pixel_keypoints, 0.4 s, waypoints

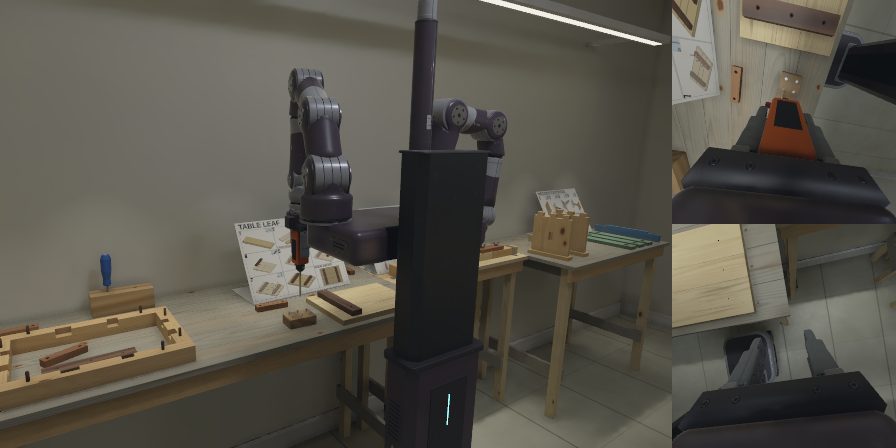R 398 152 1541, -26 81 53, 83 -9 54, 55. L -111 85 1412, -1 98 20, 56 18 -81, 46. Base. Camera 1414, 2 -98 -20

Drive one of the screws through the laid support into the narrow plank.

R626523506608566512614563499 L464486502469545505460539499 B500500500
